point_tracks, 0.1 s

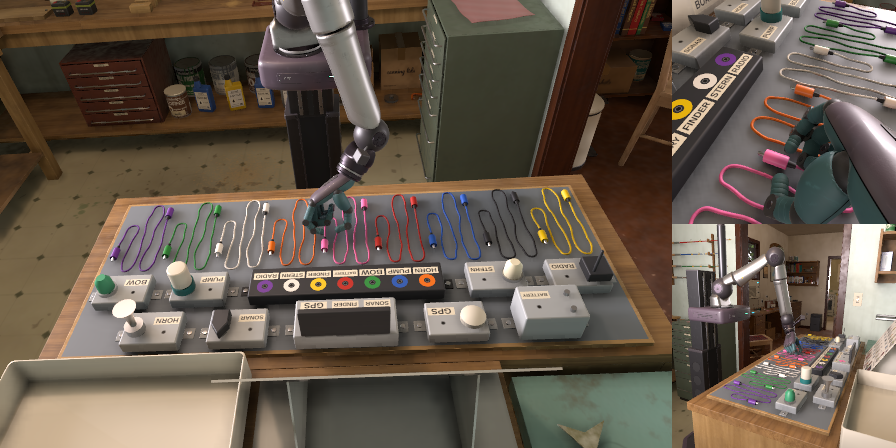R -12 25 1104, 12 97 19, -99 11 5, 12, tips 17 28 107, 18 66 108, 6 43 75, -10 40 66, -22 39 60. Base. Camera 1708, -6 -73 -68
0: (322.7, 180.5, 1.082)
1: (336.5, 233.5, 1.103)
2: (322.3, 235.1, 1.105)
3: (0.017, 0.028, 0.107)
4: (0.018, 0.066, 0.108)
5: (0.006, 0.043, 0.075)
6: (-0.010, 0.040, 0.066)
7: (-0.022, 0.039, 0.060)
base: (0.000, 0.000, 0.000)

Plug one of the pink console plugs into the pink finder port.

0: (320.1, 184.2, 1.083)
1: (333.1, 237.4, 1.105)
2: (319.0, 238.7, 1.107)
4: (0.017, 0.066, 0.108)
7: (-0.021, 0.039, 0.059)
